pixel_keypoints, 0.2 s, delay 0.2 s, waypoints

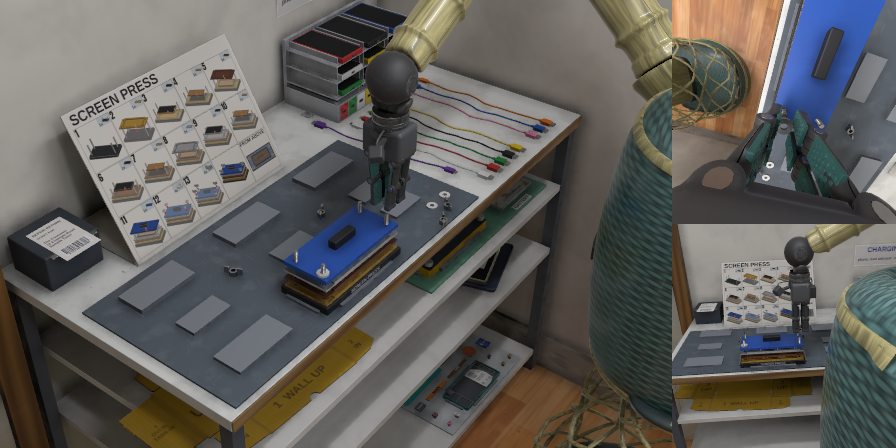R 92 -54 1708, 1 80 60, -79 -36 50, 17. Base. Camera 1107, 0 -81 -59

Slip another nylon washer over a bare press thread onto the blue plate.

R551369499554459501545453496 B500500500
